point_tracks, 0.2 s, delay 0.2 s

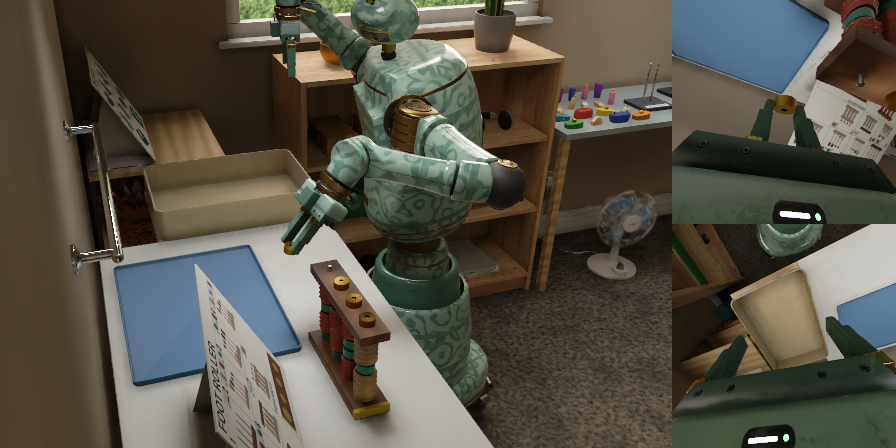R -122 -412 1876, -1 88 47, 16 47 -87, 110. L -86 37 1426, -59 80 13, 48 47 -74, 28. Base. Camera 933, 1 -88 -47
0: (287.1, 17.4, 1.819)
1: (285.3, 57.5, 1.932)
2: (290.7, 71.5, 1.819)
10: (327.0, 193.2, 1.410)
11: (296.6, 248.1, 1.408)
12: (286.0, 236.0, 1.444)
base: (0.000, 0.000, 0.000)

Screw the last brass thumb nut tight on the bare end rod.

0: (287.0, 17.4, 1.819)
1: (285.2, 57.5, 1.932)
2: (290.6, 71.5, 1.819)
10: (347.1, 188.9, 1.400)
11: (325.8, 247.3, 1.393)
12: (318.1, 243.7, 1.404)
